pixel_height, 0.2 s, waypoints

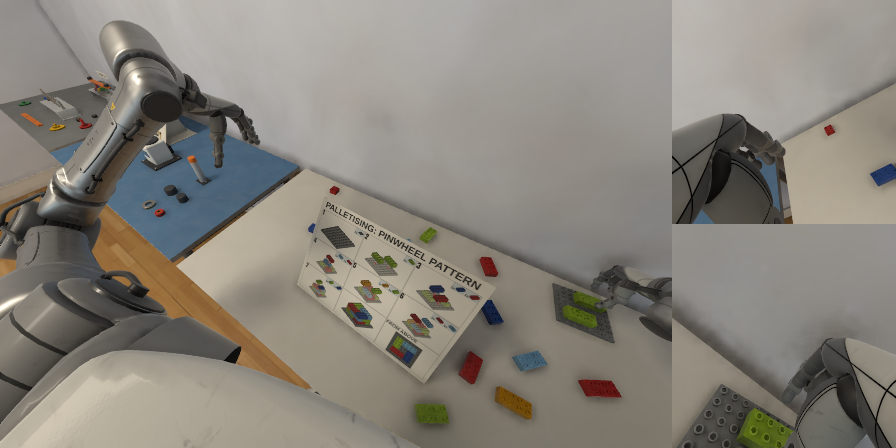R 731 607 277, 0 100 1, 52 0 85, 31, tips 13 18 134, 16 83 135, 6 47 78, -10 44 70. L -242 298 509, 0 100 0, -40 0 -91, 104, tips 9 10 133, 25 -112 135, 7 -113 135, -11 -113 131. Base. Camera 665, 0 75 67, 100 0 0

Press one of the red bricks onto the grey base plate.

R586286071500518500499t500500500i500500500m500500501r500500501 L237150366 B500500500
